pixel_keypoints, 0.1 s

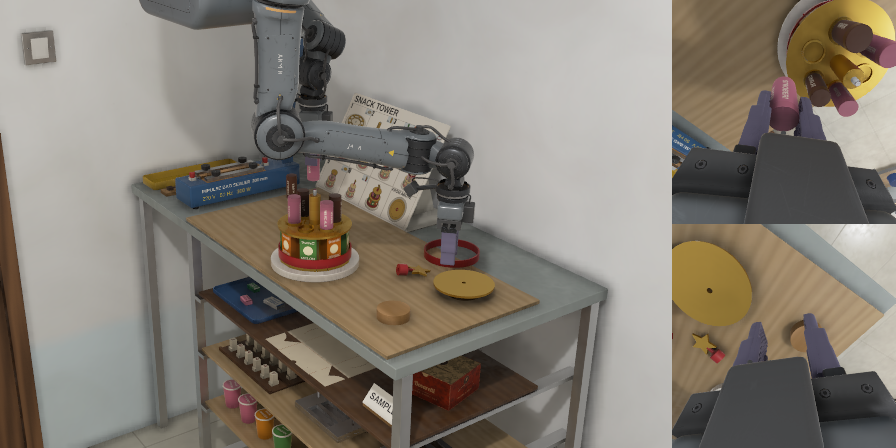R 235 62 1900, -1 93 38, -22 37 -90, 42. L -55 -158 2193, 0 93 38, -21 37 -90, 29. Base. Camera 935, 1 -92 -38

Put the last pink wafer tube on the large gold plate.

R614462500613534500610552500 L484325483481402485487395482 B500500500
